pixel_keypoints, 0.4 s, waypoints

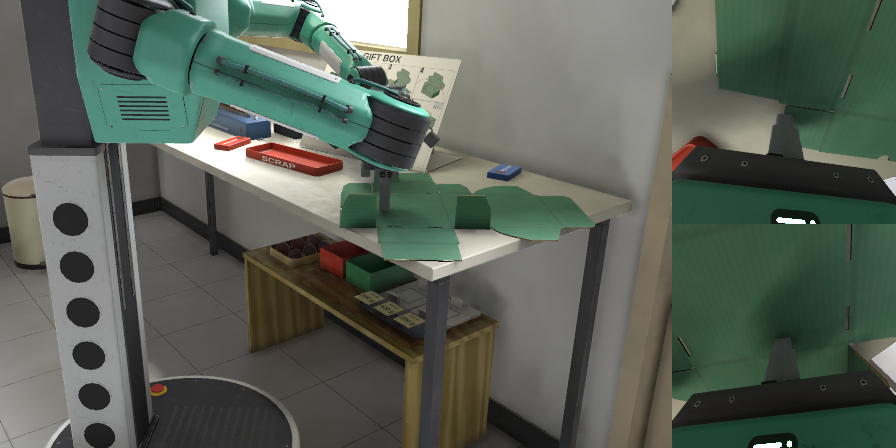R 101 -41 1431, -1 93 36, -3 36 -93, 0. L 70 -124 1623, 0 94 34, -3 34 -94, 0. Base. Camera 483, 0 -94 -35

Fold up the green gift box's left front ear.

R549395504547476505547481501 L528357514527433512527428516 B500500501
